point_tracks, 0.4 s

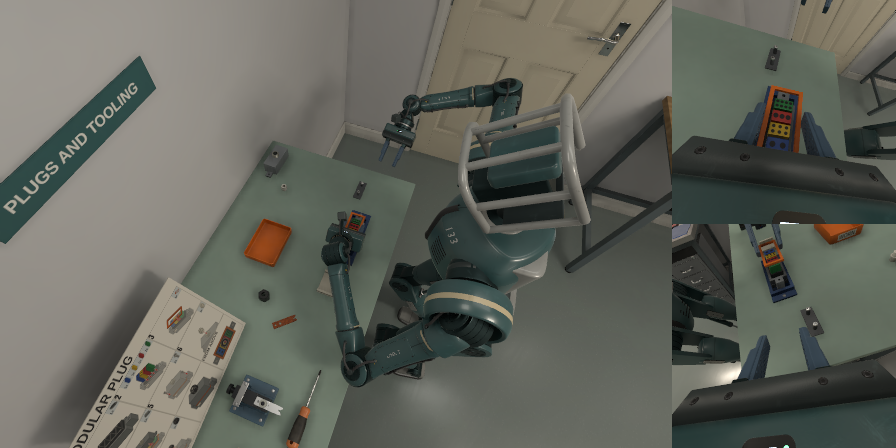R 187 -228 1276, -39 91 13, -88 -42 23, 42. L 57 6 1168, 29 -37 88, 93 31 -18, 50. Base. Camera 1096, 2 -51 -86
0: (400.9, 128.3, 1.260)
1: (394.8, 163.0, 1.269)
2: (379.1, 156.6, 1.283)
10: (342.4, 239.9, 1.062)
11: (362.3, 228.1, 1.162)
12: (342.3, 221.6, 1.174)
base: (0.000, 0.000, 0.000)

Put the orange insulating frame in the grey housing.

0: (400.9, 128.3, 1.260)
1: (394.8, 163.0, 1.269)
2: (379.2, 156.6, 1.283)
10: (342.0, 241.6, 1.071)
11: (360.9, 229.5, 1.171)
12: (342.7, 223.5, 1.182)
